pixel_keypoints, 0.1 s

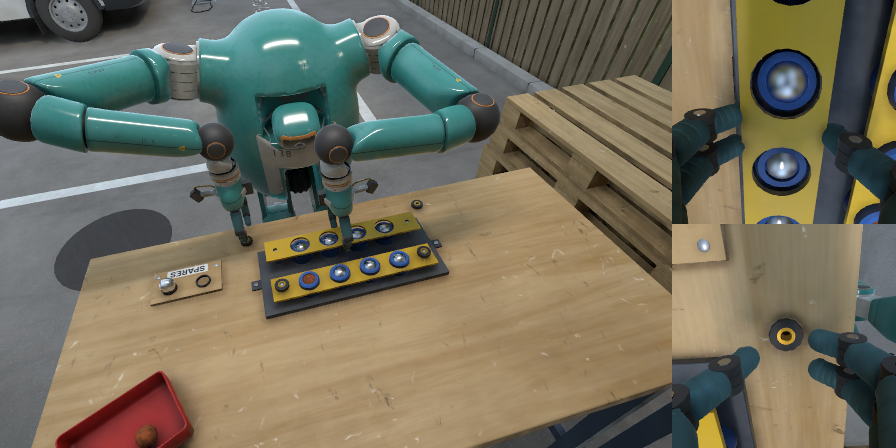R -218 11 850, 5 72 70, -23 -67 71, 33, tips 0 -26 146, 12 25 146, -12 25 146. L 15 22 818, 8 70 71, 24 67 -70, 52, tips 0 34 146, 12 -35 146, -12 -34 145. Base. Camera 1493, -5 -71 -70

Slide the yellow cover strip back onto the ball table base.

R394446500408519497406493503t500500500i500500500m500501500 L503453500510526507503500494t500473492i500521495m500522495 B500500500
